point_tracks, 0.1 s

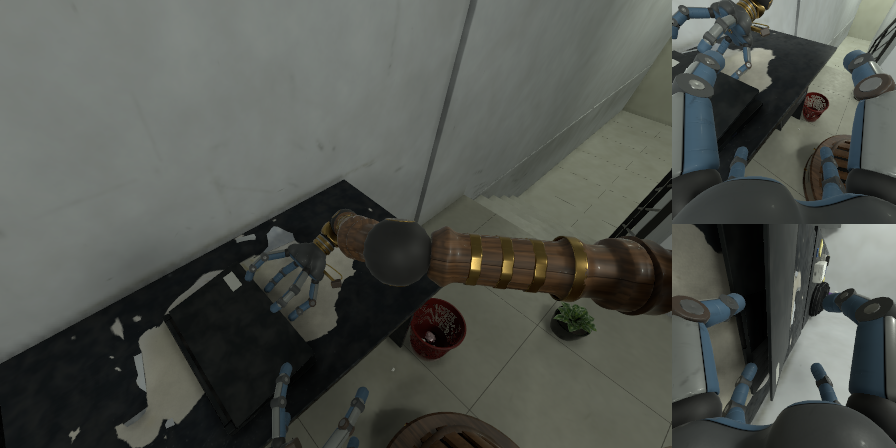R -171 195 885, -70 70 -15, -65 -71 -27, 143, tips 0 -82 179, 81 0 179, 0 81 179, -82 0 179. L -32 379 670, 29 -40 87, 73 -49 -47, 195, tips 0 110 179, 110 0 179, 0 -110 179, -110 0 179. Camera 1620, 1 -69 -72
0: (303.5, 263.2, 0.904)
1: (292.3, 314.1, 0.908)
2: (250.1, 274.7, 0.863)
3: (0.000, -0.082, 0.179)
4: (0.081, 0.000, 0.179)
5: (0.000, 0.081, 0.179)
6: (-0.082, 0.000, 0.179)
10: (296.4, 470.2, 0.566)
11: (359.6, 395.3, 0.619)
12: (284.6, 419.1, 0.721)
13: (0.000, 0.110, 0.179)
14: (0.110, 0.000, 0.179)
15: (0.000, -0.110, 0.179)
16: (-0.110, 0.000, 0.179)

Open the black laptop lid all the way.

0: (302.6, 262.3, 0.905)
1: (292.1, 313.6, 0.906)
2: (249.2, 273.9, 0.867)
4: (0.082, 0.000, 0.179)
5: (0.000, 0.082, 0.179)
10: (317.3, 451.3, 0.592)
11: (372.8, 377.5, 0.646)
12: (300.2, 405.8, 0.746)
14: (0.109, 0.000, 0.179)
15: (0.000, -0.109, 0.179)
16: (-0.109, 0.000, 0.179)
